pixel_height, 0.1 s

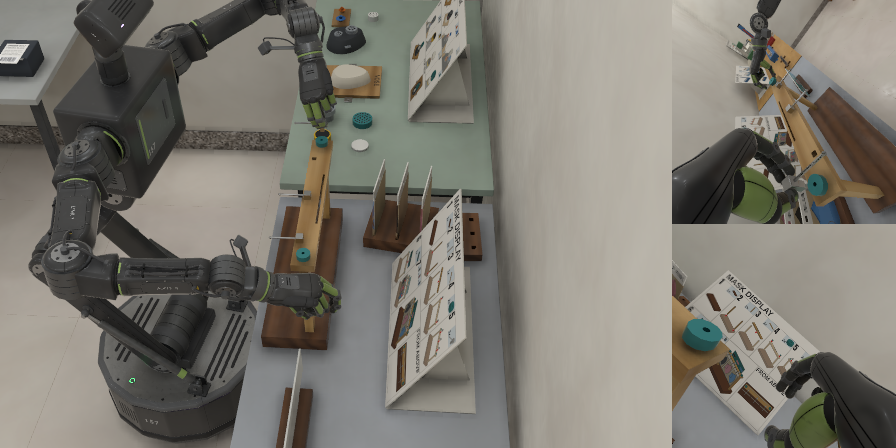R -79 1257 1021, 34 94 5, 93 -34 11, 40, tips 15 19 124, 23 75 125, 6 74 125, -10 40 66, -22 40 59. L -76 1155 1508, 27 96 -3, 4 2 100, 12, tips 15 -34 124, 23 -62 126, 6 -62 125, -10 -42 56, -22 -42 51. Base. Camera 1508, -3 71 71, 100 4 0

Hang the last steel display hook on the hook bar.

R318308250500500500500t500500500i500501500m500501500r500500500l501500499 L314131346499504500488t500493498i500503498m500503499r500501501l500500500 B500500500
